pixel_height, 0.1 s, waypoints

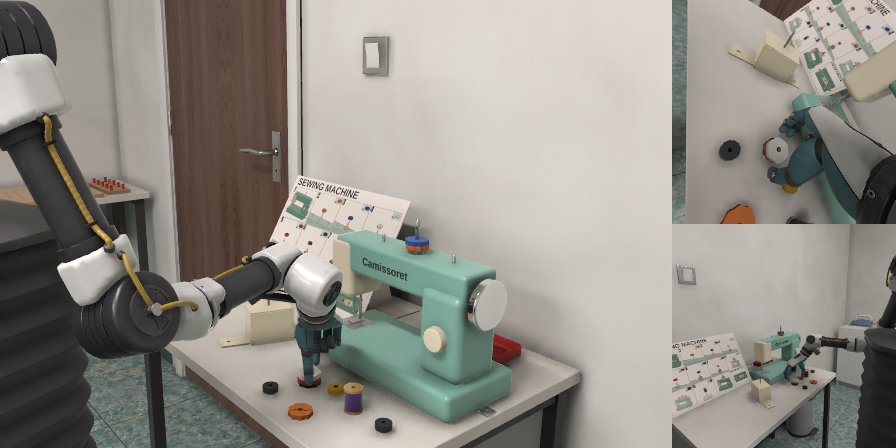R -43 526 1049, 0 100 0, 3 0 100, 58, tips 15 10 124, 24 83 126, 7 84 126, -10 40 66, -21 39 59. Base. Camera 559, 0 24 97, 100 -1 0

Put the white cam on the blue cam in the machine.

R309368029500500500501t500500500i500500500m500500500r500500500l500500500 B500500500
